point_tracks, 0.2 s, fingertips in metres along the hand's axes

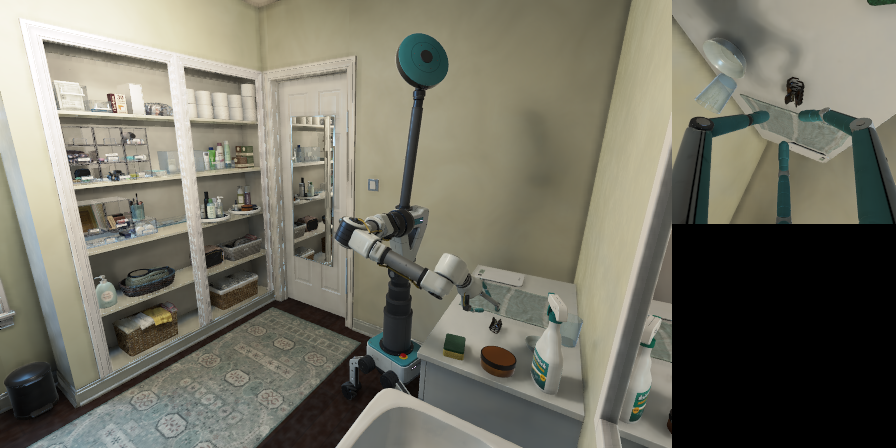R 552 294 1151, 66 54 52, -49 -22 85, 46, tips 0 -29 200, 26 15 200, -26 14 200. Base. Camera 703, 0 -97 -26
0: (473.3, 290.2, 1.089)
1: (496.3, 308.5, 1.123)
2: (479.9, 300.5, 1.179)
3 thumb: (0.000, -0.029, 0.200)
4 index: (0.026, 0.015, 0.200)
5 middle: (-0.026, 0.014, 0.200)
base: (0.000, 0.000, 0.000)

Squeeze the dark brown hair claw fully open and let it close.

0: (476.4, 287.9, 1.095)
1: (496.7, 308.5, 1.131)
2: (479.7, 301.1, 1.186)
5 middle: (-0.026, 0.015, 0.200)
